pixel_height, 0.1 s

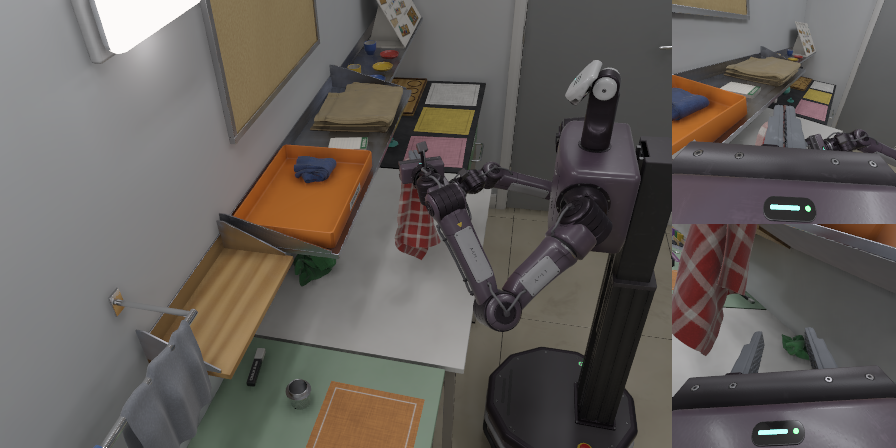R 180 1113 1580, -88 4 -46, -42 -49 76, 50. L 143 834 1418, -11 10 99, 99 0 11, 2. Base. Camera 1324, -5 59 80, 100 8 0

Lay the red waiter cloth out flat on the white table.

R421203212492490495500 L413154490500505500498 B500500500
